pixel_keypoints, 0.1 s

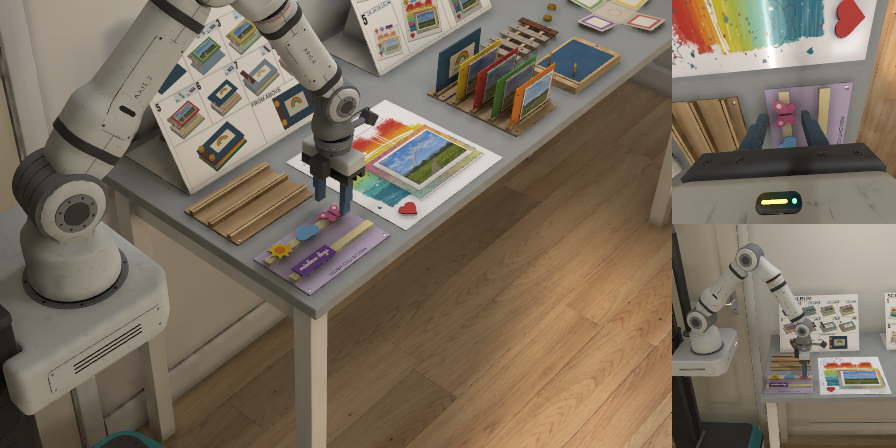R -6 -43 1982, -1 77 64, 74 43 -51, 49. Base. Camera 1286, 1 -77 -64

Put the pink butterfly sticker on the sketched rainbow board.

R497394505 B500500500
